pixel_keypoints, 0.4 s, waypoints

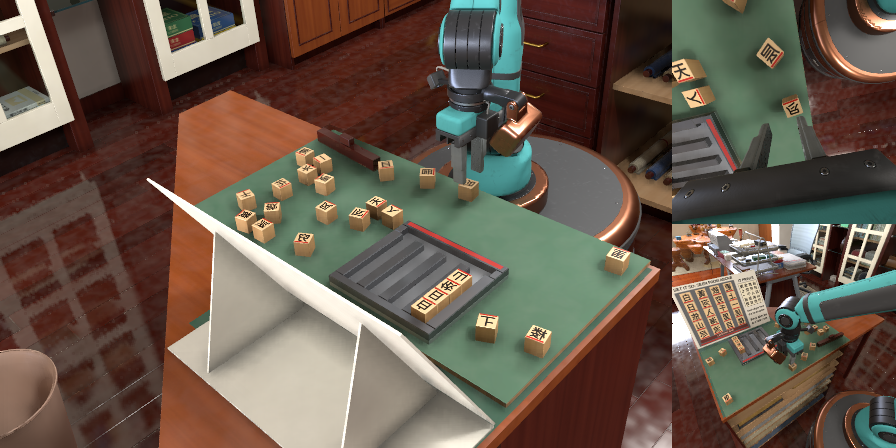R 218 -89 1199, 9 81 58, 72 -46 53, 36. Camera 1430, -9 -81 -58

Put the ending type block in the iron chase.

R632316519623424516639401519
